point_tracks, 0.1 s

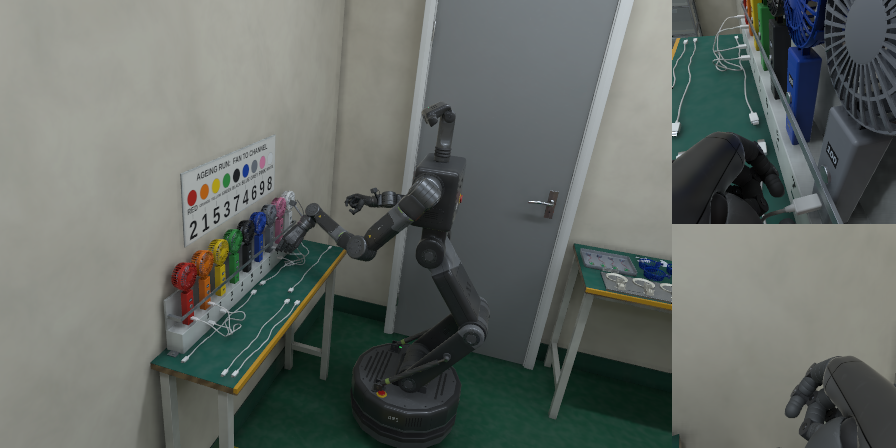R 55 -74 2457, -78 61 14, -40 -66 64, 15, tips 18 26 106, 17 68 108, 6 43 74, -10 40 66, -21 39 59. L -249 107 2128, -61 64 48, 28 -38 88, 9, tips 17 -30 106, 18 -65 108, 7 -44 72, -10 -40 63, -22 -39 58. Base. Camera 1023, 7 -92 -38
0: (364.9, 193.4, 2.440)
1: (347.5, 210.5, 2.446)
2: (344.6, 206.1, 2.468)
3: (0.018, 0.026, 0.106)
4: (0.017, 0.068, 0.108)
5: (0.006, 0.043, 0.074)
6: (-0.010, 0.040, 0.066)
7: (-0.021, 0.039, 0.059)
10: (293.1, 230.3, 2.071)
11: (278.7, 246.3, 2.141)
12: (276.1, 249.2, 2.115)
13: (0.017, -0.030, 0.106)
14: (0.018, -0.065, 0.108)
15: (0.007, -0.044, 0.072)
16: (-0.010, -0.040, 0.063)
17: (-0.022, -0.039, 0.058)
base: (0.000, 0.000, 0.000)

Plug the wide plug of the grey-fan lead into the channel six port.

0: (362.6, 193.4, 2.436)
1: (346.5, 211.8, 2.440)
2: (343.1, 207.5, 2.462)
3: (0.017, 0.026, 0.106)
4: (0.018, 0.068, 0.108)
10: (299.2, 229.7, 2.056)
11: (285.0, 245.6, 2.128)
12: (281.9, 248.1, 2.103)
13: (0.017, -0.030, 0.107)
14: (0.018, -0.064, 0.107)
15: (0.007, -0.044, 0.074)
16: (-0.010, -0.040, 0.064)
17: (-0.021, -0.039, 0.059)
